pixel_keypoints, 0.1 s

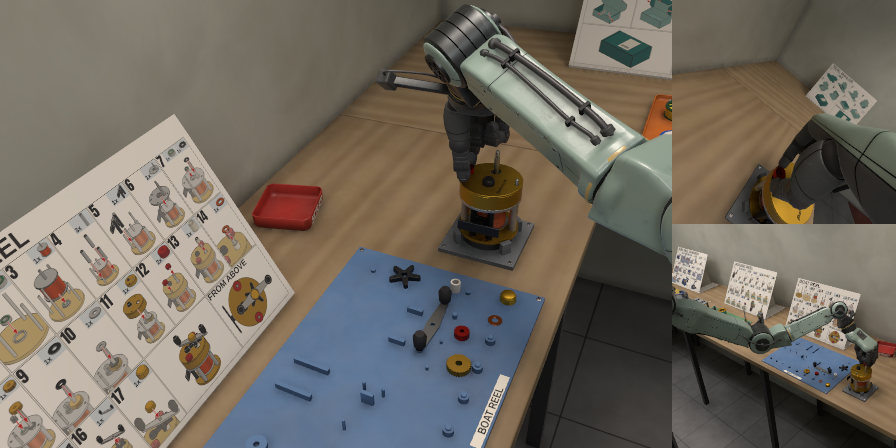R 193 -89 952, 8 79 61, 42 -58 70, 8, tips 20 37 148, 21 75 150, 8 53 82, -13 50 74. Base. Camera 635, -8 -80 -60

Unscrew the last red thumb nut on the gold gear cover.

R634295500628413503632402497t499511498i502489498m500500501r500500500 B500500500
